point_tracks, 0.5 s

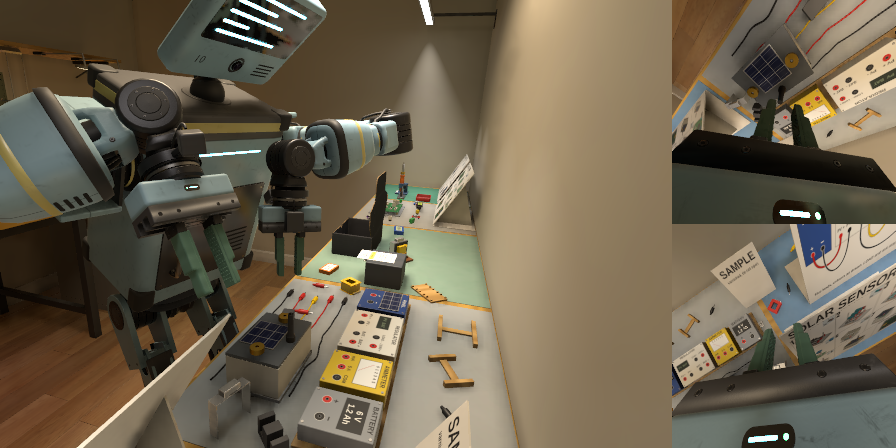R -137 65 436, 40 91 -9, -60 19 -78, 27. L -90 86 730, -3 99 12, 94 -2 34, 23. Base. Camera 505, 5 -96 -29
0: (177.4, 184.7, 0.447)
1: (232.2, 273.5, 0.454)
2: (197.5, 286.0, 0.418)
10: (288.9, 205.1, 0.715)
11: (299.1, 267.0, 0.738)
12: (277.1, 268.3, 0.723)
base: (0.000, 0.000, 0.000)

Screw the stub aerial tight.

0: (177.4, 185.2, 0.447)
1: (232.1, 274.0, 0.454)
2: (197.4, 286.5, 0.418)
10: (287.3, 188.4, 0.743)
11: (297.6, 249.6, 0.753)
12: (276.1, 250.1, 0.738)
